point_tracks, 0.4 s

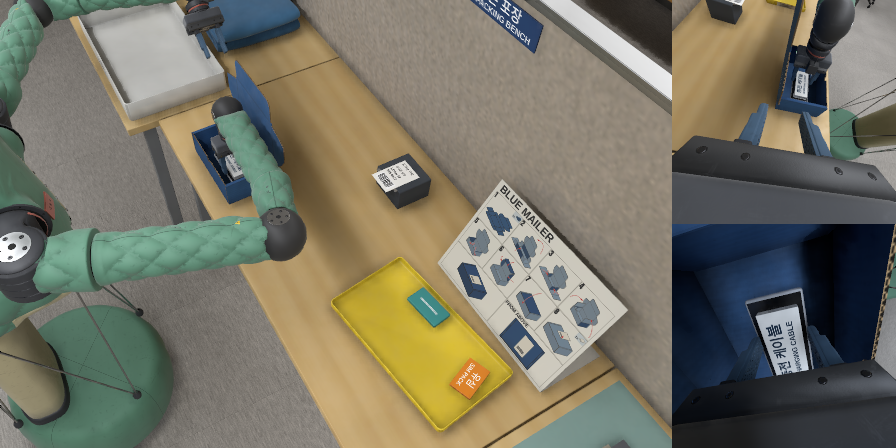R -300 -177 1886, -2 61 79, -86 39 -32, 63. L -359 -516 1882, 38 92 7, -87 38 -32, 44. Base. Camera 1421, 1 -61 -79
0: (230.3, 134.9, 1.791)
1: (247.4, 158.9, 1.899)
2: (222.2, 168.9, 1.873)
10: (199.3, 12.4, 1.874)
11: (205.0, 53.6, 1.872)
12: (225.0, 47.4, 1.893)
base: (0.000, 0.000, 0.000)

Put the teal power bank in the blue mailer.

0: (228.8, 121.8, 1.747)
1: (246.4, 147.2, 1.855)
2: (220.6, 157.3, 1.828)
10: (199.4, 12.4, 1.873)
11: (205.1, 53.6, 1.872)
12: (225.1, 47.4, 1.893)
